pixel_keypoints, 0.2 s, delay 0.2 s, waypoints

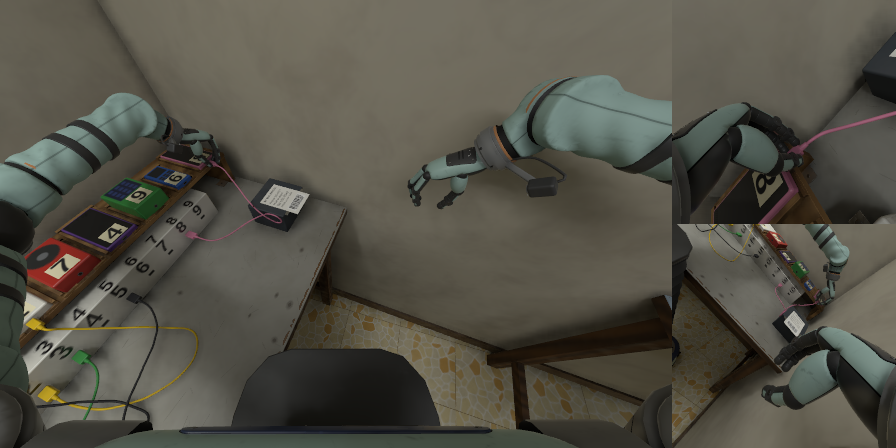R 177 -43 423, 0 59 81, -95 -24 18, 29, tips 13 18 104, 20 59 105, 6 60 105. L -353 -180 638, 1 58 81, -44 73 -52, 7, tips 14 -27 105, 23 -47 105, 5 -48 105. Base. Head 0 48. Camera 535, 0 -59 -81

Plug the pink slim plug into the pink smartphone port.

R618382499606469498577460501t500500500i499500500m500501500 L353344506373407508377401502t502466482i493517492m499515491 B500500499
